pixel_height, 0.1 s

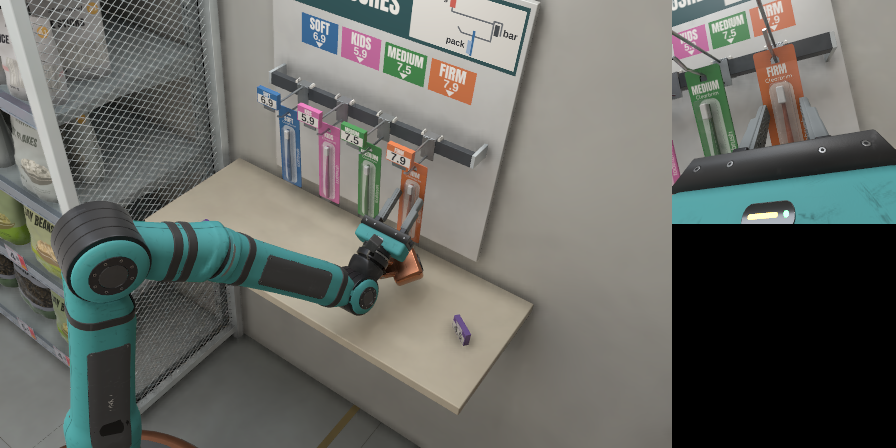R 183 873 1103, 50 -54 68, 81 0 -59, 42. Camera 1111, 2 65 76, 100 -4 0

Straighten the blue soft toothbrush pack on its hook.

R399205237501500499500
